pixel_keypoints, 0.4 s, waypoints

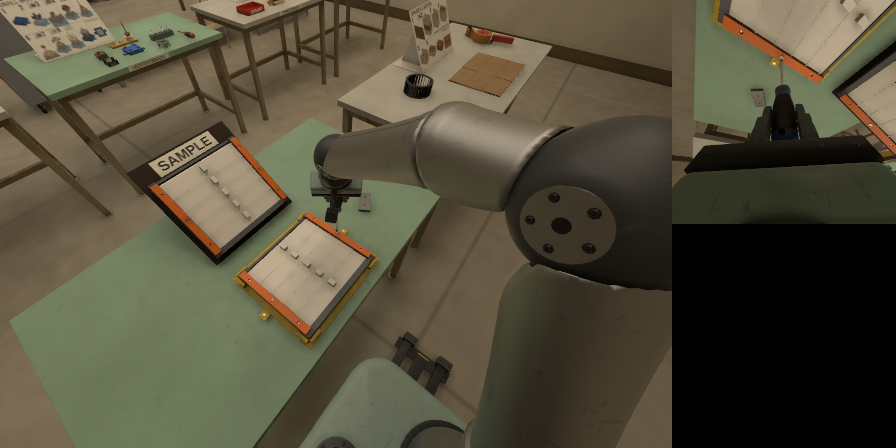R 2 -68 680, 1 22 98, -100 -1 1, 33. Base. Camera 712, 0 -59 -81

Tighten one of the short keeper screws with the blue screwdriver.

R496437513508464508492462513 B500500500
